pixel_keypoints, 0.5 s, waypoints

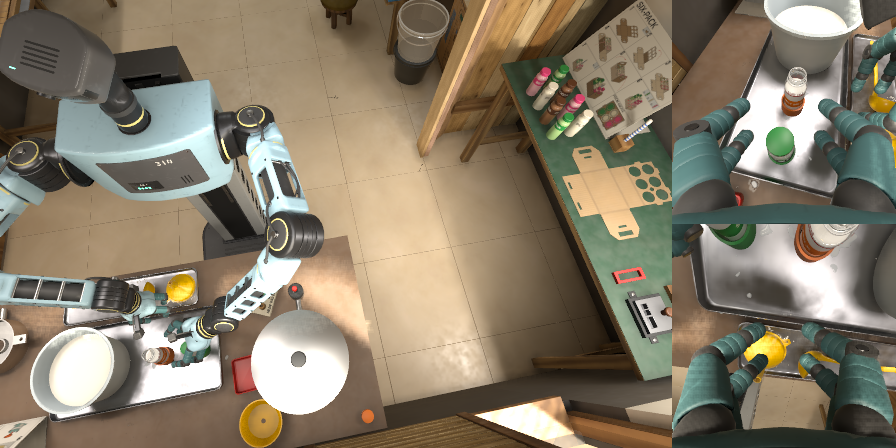R -519 250 1042, 0 38 92, -94 32 -13, 34, tips 19 -25 131, 19 25 131, -19 25 131, -19 -25 131. L -423 330 974, -72 51 47, -40 -86 33, 65, tips 19 41 131, 19 -40 131, -19 -41 131, -19 41 131. Base. Camera 1192, 0 -36 -93

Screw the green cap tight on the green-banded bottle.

R304632476334629485318655474t500499500i500501500m500501500r500499500 L379627543344648512362690514t500500500i500500500m500500500r500500500 B500500500
